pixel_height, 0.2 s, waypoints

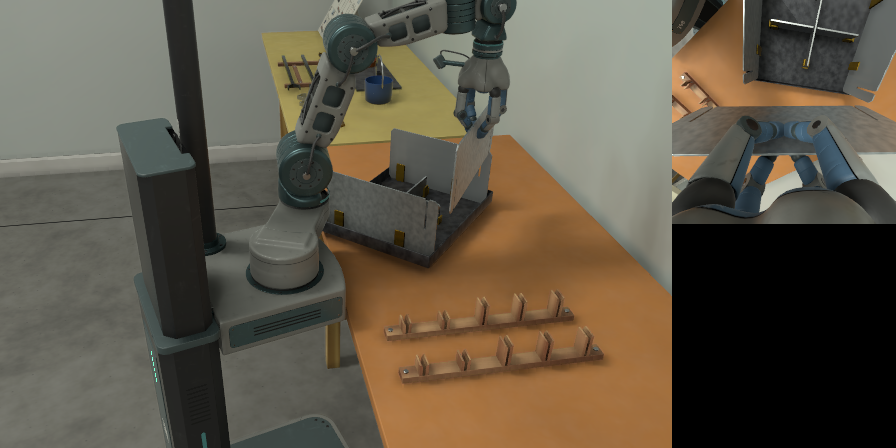R 306 542 1306, 0 100 -1, 94 0 35, 2, tips 0 -10 157, 10 0 156, 0 11 156, -11 0 156. Base. Camera 850, 0 51 86, 100 -1 0

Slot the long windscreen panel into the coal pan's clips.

R468117315501511500498t500528480i461499465m500461467r538499467 B500500500
